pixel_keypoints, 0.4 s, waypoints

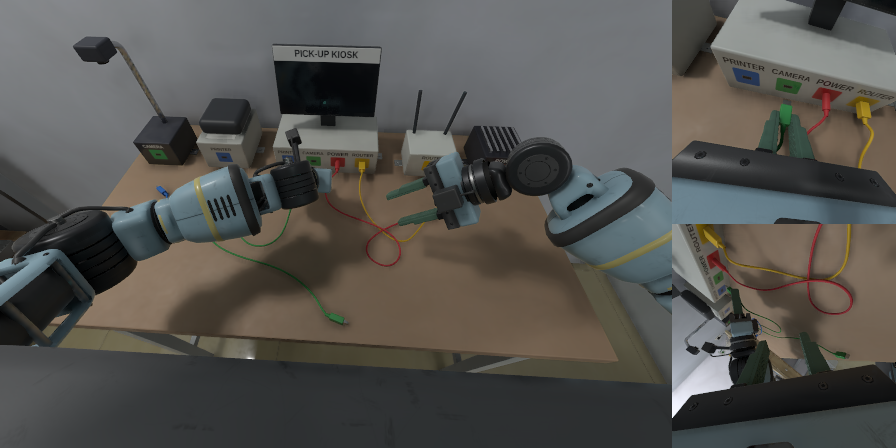R 119 -30 493, -74 24 62, 44 87 20, 44. L -61 -118 654, 4 -25 97, 100 6 -3, 15. Base. Head 3 55. Camera 516, 0 -57 -82

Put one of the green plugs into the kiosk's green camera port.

R630442499556451500569497500 L467431519478426516471425515 B500500500
